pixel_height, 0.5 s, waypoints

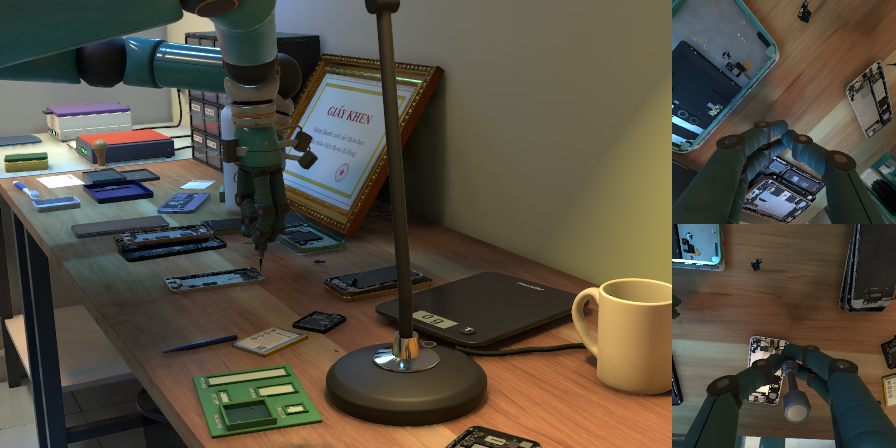R -111 319 1226, 1 100 0, 55 0 -84, 3, tips 0 -9 145, 12 9 146, -12 13 146. L -137 353 1381, -20 95 -23, -34 -29 -90, 0, tips 0 6 145, 12 -4 146, -12 -3 146. Base. Camera 391, -1 25 97, 100 2 0

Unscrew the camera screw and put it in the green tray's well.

R259238062500505500497t500514493i500495497m500483492 L251227038t500498499i500502499m500502500 B500500500
